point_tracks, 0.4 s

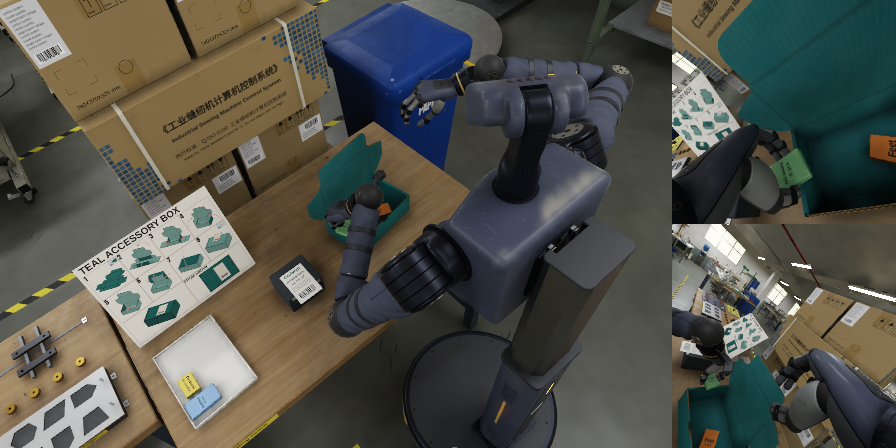R 209 -276 1269, -37 58 73, -93 -20 -32, 25, tips 15 27 124, 24 67 125, 6 67 125, -10 40 66, -22 39 60. L 29 4 1422, 14 60 79, 87 31 -39, 41, tips 15 -17 124, 23 -73 125, 6 -73 125, -10 -42 56, -22 -42 51. Base. Camera 2047, -14 -60 -79
0: (436.7, 84.3, 1.181)
1: (420.4, 122.0, 1.276)
2: (405.6, 117.4, 1.262)
3: (0.015, 0.027, 0.124)
4: (0.024, 0.067, 0.125)
5: (0.006, 0.067, 0.125)
6: (-0.010, 0.040, 0.066)
7: (-0.022, 0.039, 0.060)
10: (339.3, 198.6, 1.327)
11: (353.6, 227.4, 1.410)
12: (335.7, 221.1, 1.434)
13: (0.015, -0.017, 0.124)
14: (0.023, -0.073, 0.125)
15: (0.006, -0.073, 0.125)
16: (-0.010, -0.042, 0.056)
17: (-0.022, -0.042, 0.051)
base: (0.000, 0.000, 0.000)

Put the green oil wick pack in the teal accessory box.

0: (436.7, 84.3, 1.182)
1: (420.5, 122.0, 1.276)
2: (405.6, 117.5, 1.262)
3: (0.015, 0.026, 0.125)
7: (-0.021, 0.039, 0.060)
10: (350.1, 185.0, 1.367)
11: (361.2, 212.9, 1.453)
12: (348.2, 208.2, 1.472)
13: (0.016, -0.029, 0.122)
14: (0.023, -0.067, 0.124)
15: (0.006, -0.067, 0.123)
16: (-0.010, -0.041, 0.057)
